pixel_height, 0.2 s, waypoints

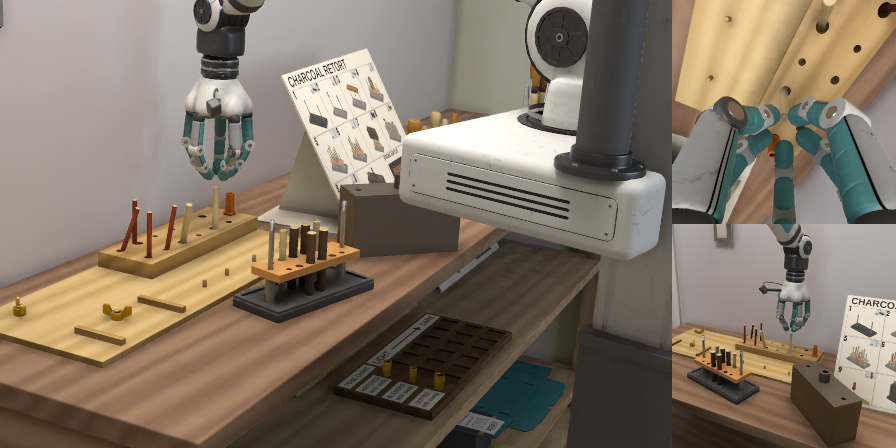R -166 447 1744, 0 100 -1, -60 0 80, 22, tips 0 -19 147, 19 -6 146, 11 15 146, -11 16 147, -18 -6 146. Base. Camera 580, 2 29 96, 100 -6 0

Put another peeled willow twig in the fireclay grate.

R216180113500500500501t500500500i500500500m500500500r500500500l500500500 B500500500
